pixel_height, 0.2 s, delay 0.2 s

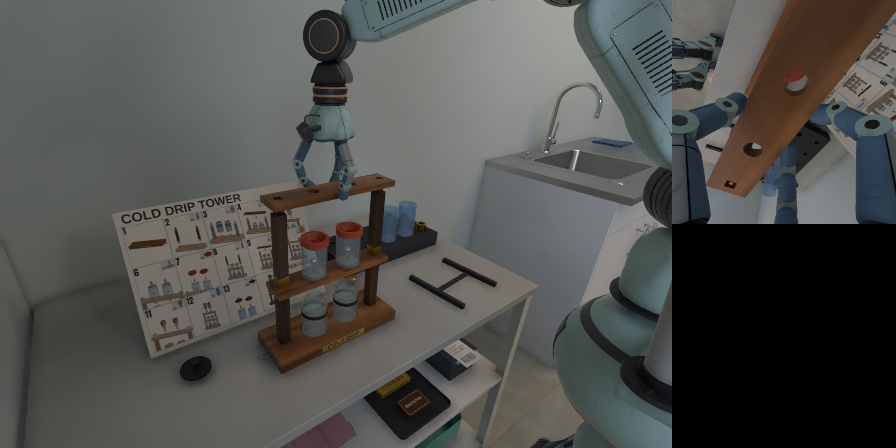R -8 227 659, 0 100 -1, -57 1 82, 58, tips 0 -46 147, 26 20 145, -25 20 145. Base. Camera 568, 1 42 91, 100 -3 0

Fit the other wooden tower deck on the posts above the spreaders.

R328193324500500500486t500517497i493490497m507490497 B500500500
